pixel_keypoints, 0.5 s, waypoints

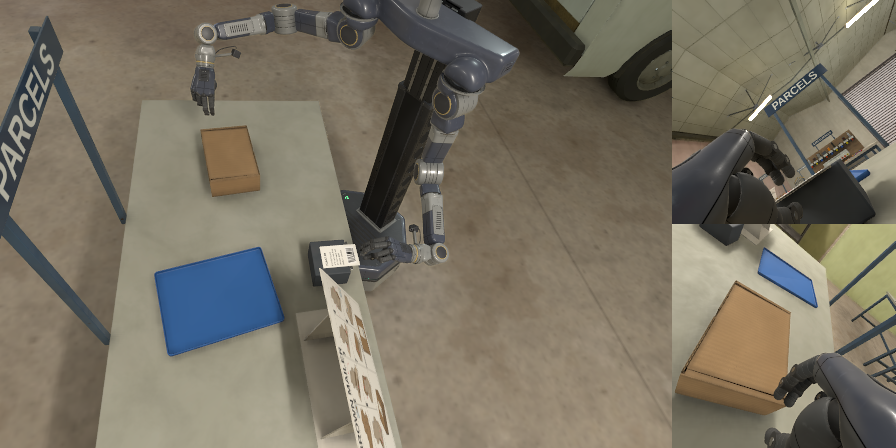R -445 -414 1429, -15 58 80, 2 81 -58, 30, tips 15 24 124, 24 69 126, 6 70 125, -10 40 66, -21 39 59. L 92 92 1245, -94 30 13, 28 50 82, 26, tips 15 -26 124, 24 -67 125, 6 -67 125, -10 -40 66, -22 -39 59. Base. Camera 1117, 15 -58 -80

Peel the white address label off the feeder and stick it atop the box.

R371282500376318502374334498t500500500i500500500m500500499r500500500l499500500 L558527496522547493520540499t500499500i500501500m500501500r500500501l500500500 B500500500
